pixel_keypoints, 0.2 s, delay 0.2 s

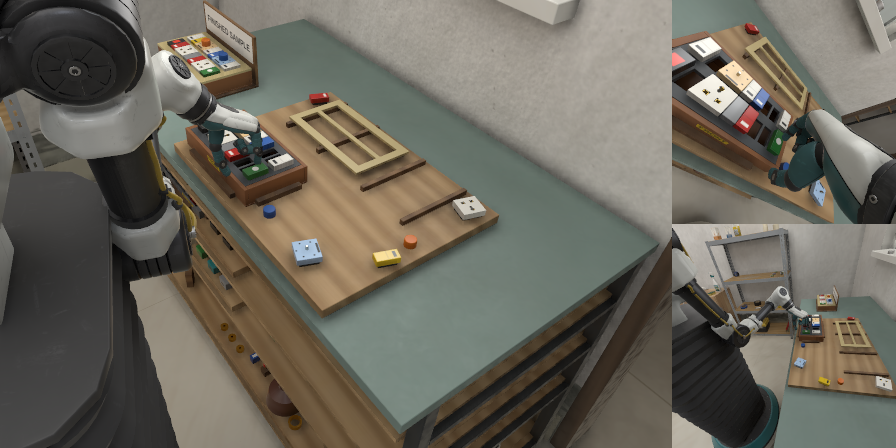R -176 -113 1069, 9 82 56, 82 -38 43, 31, tips 15 15 124, 15 79 126, 6 44 73, -10 41 64, -21 39 58. Base. Camera 743, 4 -74 -67

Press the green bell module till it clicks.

R393331508390428506417414509t499500500i500500500m500500501r500500502l500500501 B500500500
